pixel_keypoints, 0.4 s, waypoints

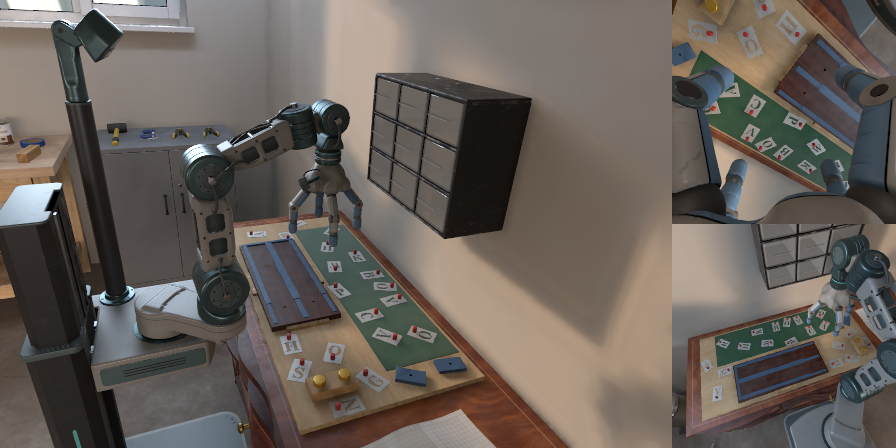R -26 2 1076, -4 90 43, -24 -42 87, 139, tips 0 -79 158, 80 0 158, 0 80 158, -80 0 158. Base. Camera 775, 4 -90 -43

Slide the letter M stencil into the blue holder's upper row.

R479433598473512612482482578t500519500i483500500m500483500r517500500 B500500500
